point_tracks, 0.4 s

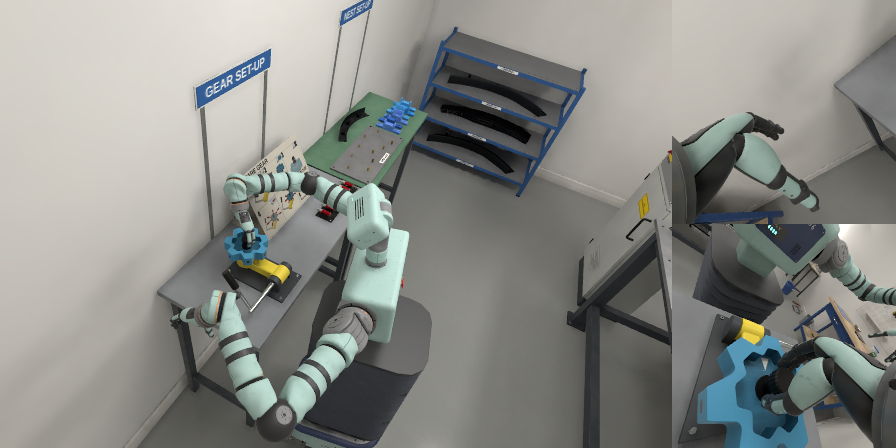R -326 54 1521, -15 71 69, 45 67 -59, 43, tips 13 13 104, 19 67 106, 3 70 105. L -394 291 1140, -15 70 69, 96 28 -8, 81, tips 13 10 103, 18 -89 104, 3 -89 105. Base. Camera 1301, 15 -70 -69
0: (247.2, 214.0, 1.438)
1: (244.4, 231.7, 1.539)
2: (249.9, 243.4, 1.502)
3: (0.013, 0.013, 0.104)
4: (0.019, 0.067, 0.106)
5: (0.003, 0.070, 0.105)
10: (189.0, 303.3, 1.057)
11: (210.0, 333.4, 1.136)
12: (176.3, 322.5, 1.144)
13: (0.013, 0.010, 0.103)
14: (0.018, -0.089, 0.104)
15: (0.003, -0.089, 0.105)
base: (0.000, 0.000, 0.000)

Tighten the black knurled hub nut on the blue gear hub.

0: (246.0, 213.5, 1.437)
1: (237.6, 235.1, 1.520)
2: (254.5, 238.7, 1.520)
3: (0.013, 0.011, 0.104)
4: (0.018, 0.067, 0.105)
5: (0.003, 0.069, 0.105)
10: (189.1, 303.7, 1.056)
11: (210.1, 333.8, 1.135)
12: (176.4, 322.8, 1.143)
